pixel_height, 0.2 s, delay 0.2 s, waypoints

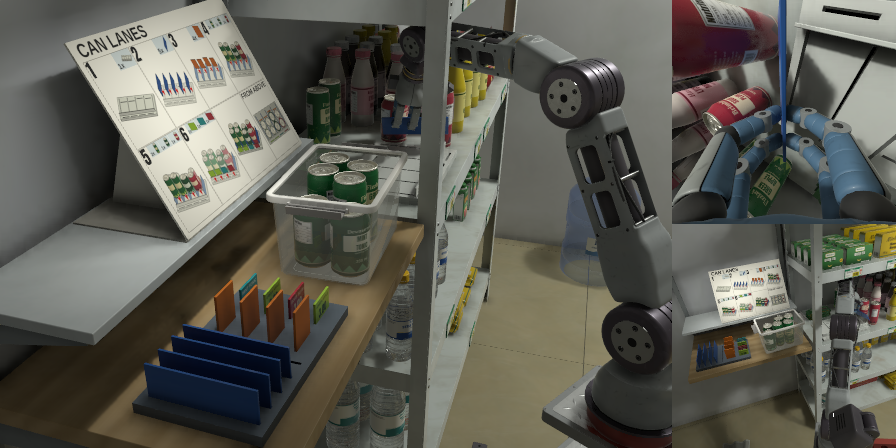R 153 508 1599, -10 85 51, -9 51 -86, 0, tips 18 -7 145, 18 7 145, -18 7 145, -18 -8 146. Base. Camera 600, 0 44 90, 100 1 0

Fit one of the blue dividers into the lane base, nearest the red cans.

R394119085476511514500t500515493i500479489m500480489r500522488 B500500500
